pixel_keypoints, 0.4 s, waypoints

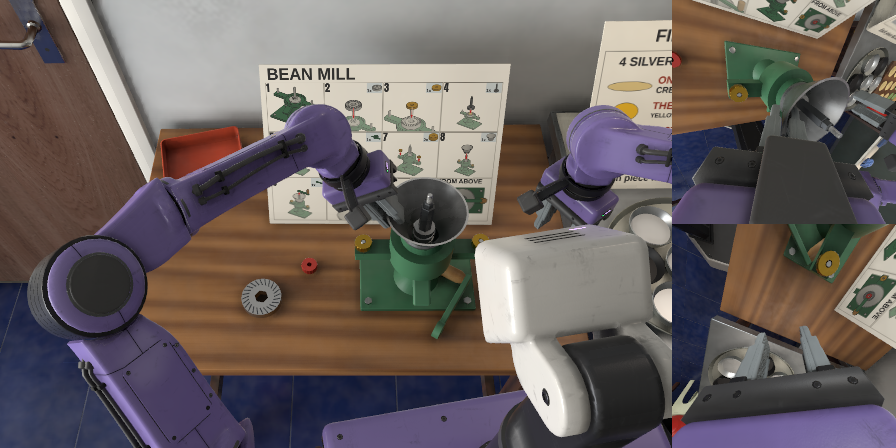R 338 11 929, 3 54 84, -58 -68 45, 44. L 83 -14 922, 52 47 72, 86 -27 -44, 13. Base. Camera 979, -3 -54 -84

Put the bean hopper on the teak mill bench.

R743439500 L514418493560478497548484491 B500500500
